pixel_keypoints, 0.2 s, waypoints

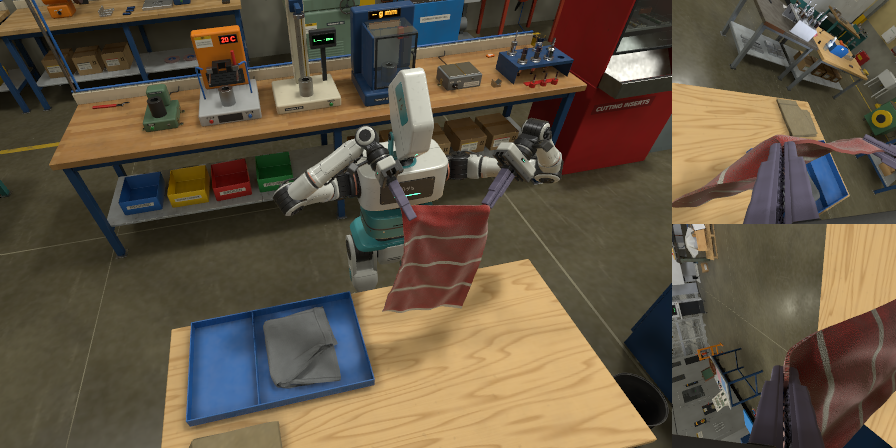R 209 -23 1149, 46 88 -15, 5 15 99, 3. L 435 -61 1173, -56 82 -9, -72 -54 -43, 3. Base. Camera 1386, -4 -71 -70

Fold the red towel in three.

R552430507572484518572484510 L671415512646460512651469517 B500500500
